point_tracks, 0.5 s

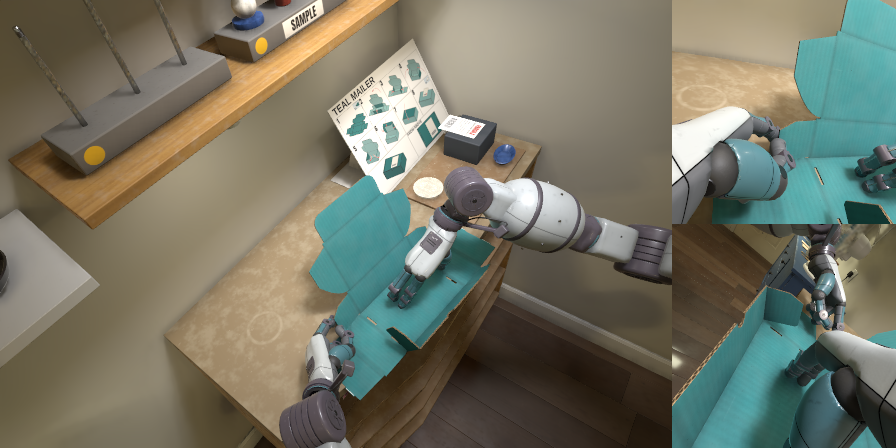R 201 136 976, 3 57 82, -76 55 -35, 119, tips 22 -11 151, 30 129 154, 6 130 155. L 45 265 894, 68 5 73, 66 40 -64, 0, tips 44 -95 117, 41 -136 150, 7 -50 80. Base. Camera 1722, -14 -66 -74
0: (428.2, 254.9, 0.878)
1: (440.2, 263.7, 1.000)
2: (399.6, 298.8, 0.952)
3: (0.022, -0.011, 0.151)
4: (0.030, 0.129, 0.154)
5: (0.006, 0.130, 0.155)
10: (316.1, 356.3, 0.806)
11: (359.0, 348.7, 0.887)
12: (352.6, 343.2, 0.900)
13: (0.044, -0.095, 0.117)
14: (0.041, -0.136, 0.150)
15: (0.007, -0.050, 0.080)
base: (0.000, 0.000, 0.000)

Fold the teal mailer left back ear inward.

0: (427.1, 258.2, 0.888)
1: (439.4, 266.3, 1.010)
2: (400.3, 301.4, 0.963)
3: (0.019, -0.008, 0.151)
4: (0.029, 0.129, 0.154)
5: (0.009, 0.130, 0.155)
10: (340.6, 346.2, 0.775)
11: (376.8, 352.4, 0.860)
12: (371.1, 345.2, 0.873)
14: (0.040, -0.135, 0.150)
15: (0.007, -0.050, 0.081)
